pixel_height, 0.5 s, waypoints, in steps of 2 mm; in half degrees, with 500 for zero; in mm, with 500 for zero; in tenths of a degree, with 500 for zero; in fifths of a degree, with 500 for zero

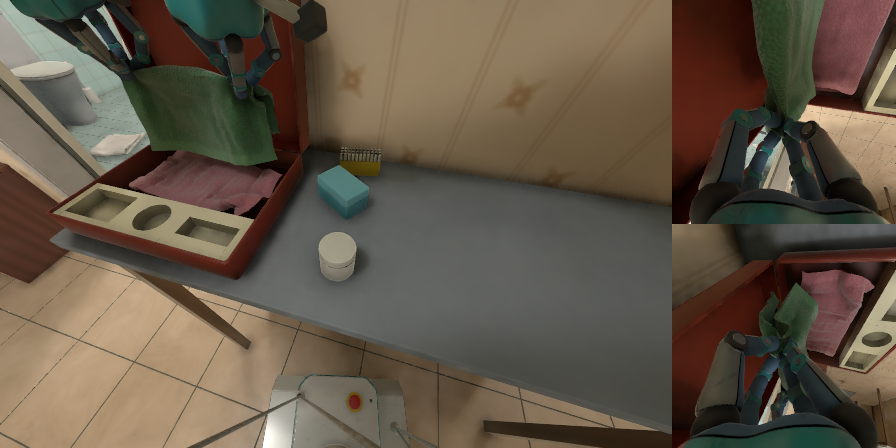R -123 101 316, -22 89 41, -90 -2 -44, 0, tips 0 -16 119, 6 0 128, 0 -2 125, -14 0 119. L -296 101 370, -7 93 37, 44 36 -82, 3, tips 0 3 124, 14 0 119, 0 -14 118, -4 0 127. Base. Head 2 50. Camera 1070, 0 77 64, 100 0 0

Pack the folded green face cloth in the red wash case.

R245125458490496504499t500514491i452500458m500461463r525500483 L143109458489497503497t500472478i478500485m500522485r546500459 B500500500
